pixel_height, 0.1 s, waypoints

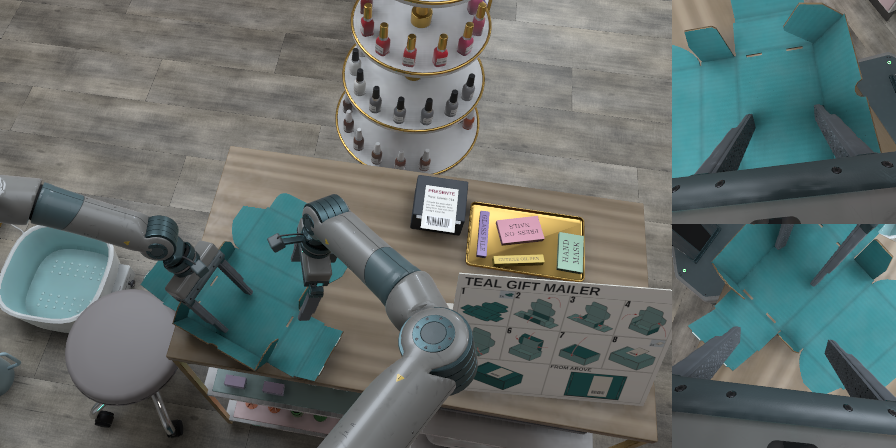R -90 1230 503, -24 97 -11, -15 7 99, 128. L -245 1320 486, 46 85 -25, -49 0 -87, 90. Base. Camera 1339, -1 88 47, 100 1 0

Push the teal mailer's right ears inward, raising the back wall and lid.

R301294079471560502500 L234311001500500502501 B500500500
